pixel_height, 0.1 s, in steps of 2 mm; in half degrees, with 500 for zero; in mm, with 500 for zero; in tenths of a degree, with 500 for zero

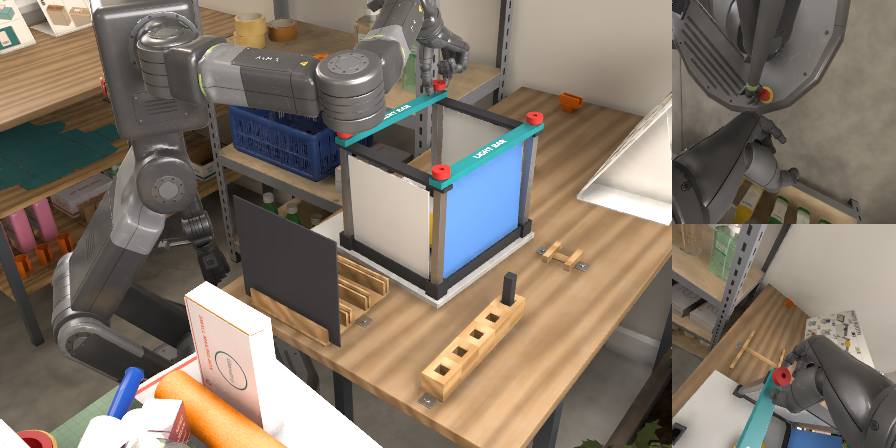R 176 560 1315, 0 100 -2, 70 1 71, 20, tips 15 22 125, 15 72 125, 6 44 74, -10 40 66, -21 39 59. L -419 1240 1624, -10 68 73, -30 -72 63, 27, tips 15 -17 124, 15 -76 126, 7 -44 74, -10 -40 66, -21 -39 59. Base. Camera 1629, -3 56 83, 100 5 0

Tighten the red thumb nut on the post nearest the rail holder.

R437084534501449500501t500500500i500500500m500500500r500500500l500501500 L211271194500500500499t500500500i500501500m500500500r500500499l500500500 B500500500
